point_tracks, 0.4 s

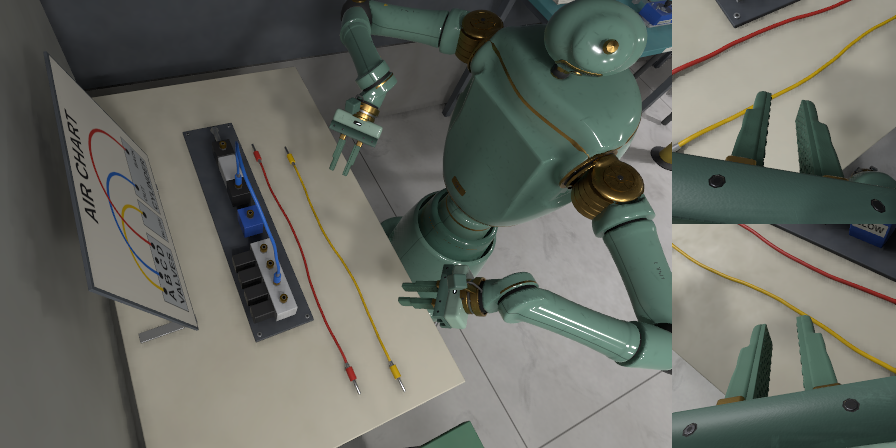R 9 -129 964, -39 91 18, -92 -40 3, 22. L 142 140 831, -80 7 59, 32 -79 53, 22. Base. Camera 875, 18 -50 -85
0: (359.4, 117.6, 0.942)
1: (347.0, 170.5, 0.963)
2: (330.5, 163.4, 0.964)
10: (465.8, 295.3, 0.761)
11: (408.6, 284.2, 0.842)
12: (403.8, 302.5, 0.821)
base: (0.000, 0.000, 0.000)

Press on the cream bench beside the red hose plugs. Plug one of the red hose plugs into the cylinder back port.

0: (354.5, 118.6, 0.938)
1: (340.3, 171.0, 0.967)
2: (322.9, 162.5, 0.965)
10: (460.2, 292.2, 0.761)
11: (403.4, 286.3, 0.843)
12: (398.9, 305.7, 0.815)
